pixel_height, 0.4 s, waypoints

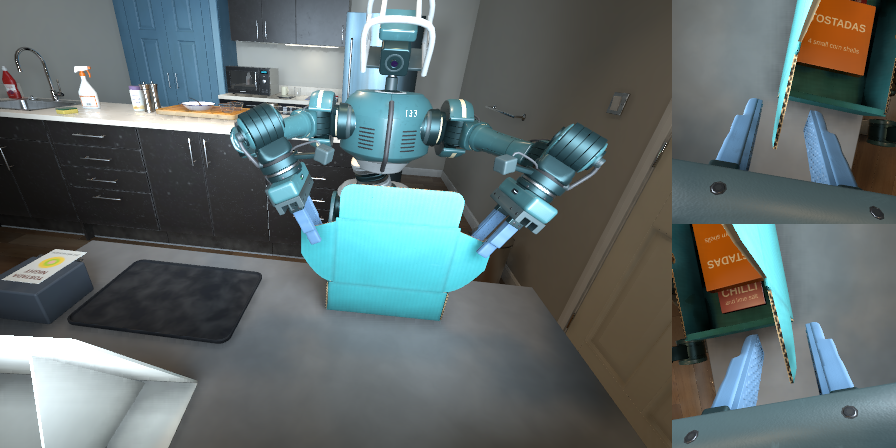R -24 283 518, 45 89 -2, -8 2 -100, 36. L 284 280 493, -47 88 2, 9 2 100, 36. Base. Camera 477, 2 46 89, 100 -5 0

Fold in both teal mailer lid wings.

R320241171501501500499 L470253173500500500500 B500500500
